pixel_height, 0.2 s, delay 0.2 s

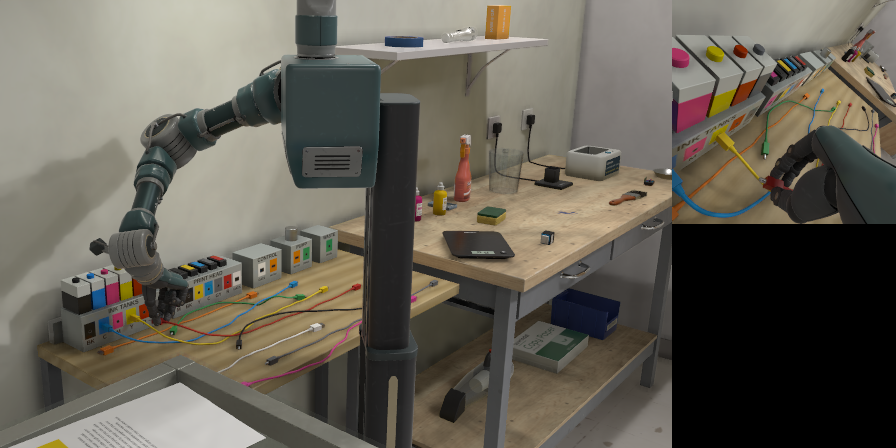R -357 673 1525, -6 100 7, 42 -4 91, 5, tips 14 36 124, 24 55 126, 6 56 126, -10 43 56, -22 42 51. Base. Camera 746, 1 29 96, 100 -2 0

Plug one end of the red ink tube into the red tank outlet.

R165312065500543499495t503522492i498489496m500489494r500500500l500500500 B500500500
